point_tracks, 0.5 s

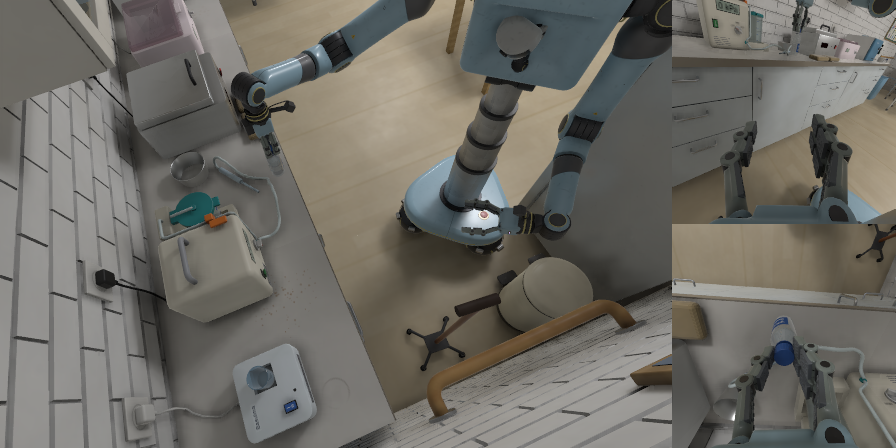R -202 -229 1056, 6 45 89, 47 77 -43, 24. L 387 -21 1028, -93 -11 36, 23 -93 29, 68. Camera 1762, -10 -44 -89
0: (259.3, 120.5, 0.949)
1: (266.6, 143.7, 1.066)
2: (272.1, 153.5, 1.047)
10: (509.0, 220.3, 0.985)
11: (466.2, 202.5, 1.041)
12: (462.8, 229.5, 1.016)

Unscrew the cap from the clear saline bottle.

0: (253.3, 122.7, 0.980)
1: (263.4, 147.4, 1.091)
2: (265.6, 151.9, 1.082)
10: (509.0, 220.3, 0.985)
11: (466.2, 202.5, 1.041)
12: (462.8, 229.6, 1.016)
